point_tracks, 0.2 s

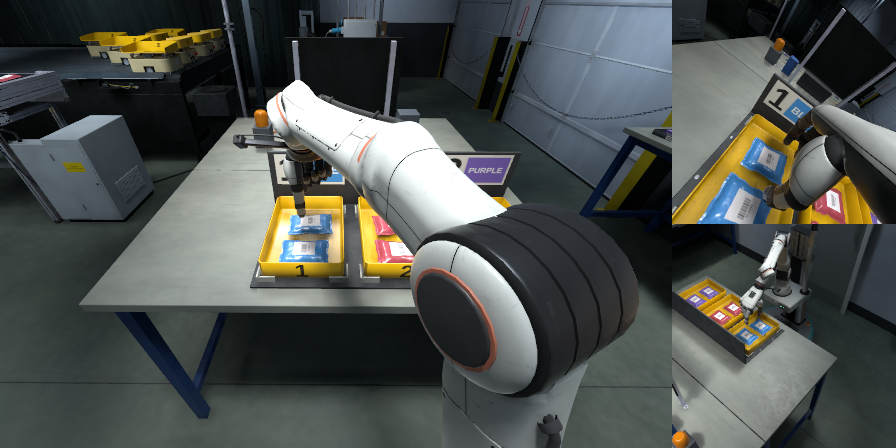R -86 -70 750, 0 77 63, 0 -63 77, 57, tips 21 13 177, 22 120 178, 9 61 106, -14 57 93, -31 56 85. Base. Head 0 38. Camera 568, 0 -79 -62
0: (298.4, 153.5, 0.674)
1: (300.6, 204.7, 0.720)
2: (303.3, 188.2, 0.780)
3: (0.021, 0.013, 0.177)
4: (0.022, 0.120, 0.178)
5: (0.009, 0.061, 0.106)
6: (-0.014, 0.057, 0.093)
7: (-0.031, 0.056, 0.085)
base: (0.000, 0.000, 0.000)
head: (0.001, 0.662)

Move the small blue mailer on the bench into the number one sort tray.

0: (294.9, 150.3, 0.618)
1: (297.7, 206.3, 0.663)
2: (300.8, 188.6, 0.723)
3: (0.021, 0.012, 0.177)
5: (0.009, 0.061, 0.105)
7: (-0.030, 0.056, 0.084)
head: (0.002, 0.664)
